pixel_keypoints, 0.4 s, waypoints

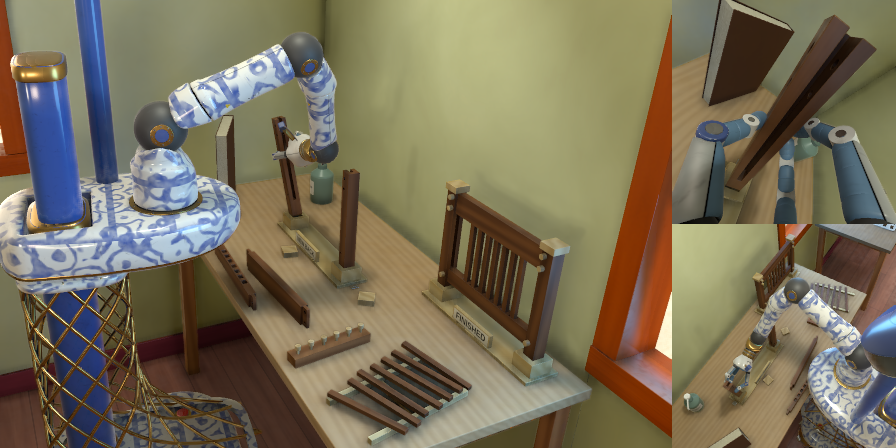R -136 -208 2017, -42 -7 90, 87 -29 39, 24, tips 0 -30 147, 11 11 142, -11 11 143. Base. Camera 1635, 4 -90 -44

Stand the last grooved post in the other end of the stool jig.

R475399501453399501462395499t500529486i503482496m500483495
